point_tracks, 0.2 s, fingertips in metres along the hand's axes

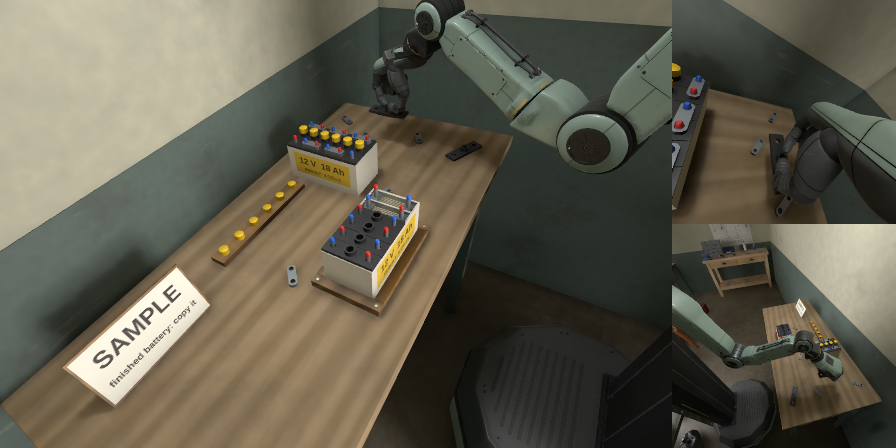R 129 -283 901, 6 71 70, -43 -61 66, 4, tips 22 38 129, 24 70 131, 8 53 79, -13 49 71. Base. Camera 539, -9 -71 -70
0: (390.1, 57.1, 0.817)
1: (390.4, 109.5, 0.893)
2: (385.3, 105.5, 0.909)
3 thumb: (0.022, 0.038, 0.129)
4 index: (0.024, 0.070, 0.131)
5 middle: (0.008, 0.053, 0.079)
6 ring: (-0.013, 0.049, 0.071)
base: (0.000, 0.000, 0.000)

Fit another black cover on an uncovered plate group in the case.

0: (389.5, 56.9, 0.757)
1: (389.7, 112.8, 0.834)
2: (385.1, 109.3, 0.847)
3 thumb: (0.023, 0.045, 0.126)
4 index: (0.025, 0.063, 0.128)
5 middle: (0.008, 0.054, 0.077)
6 ring: (-0.013, 0.050, 0.069)
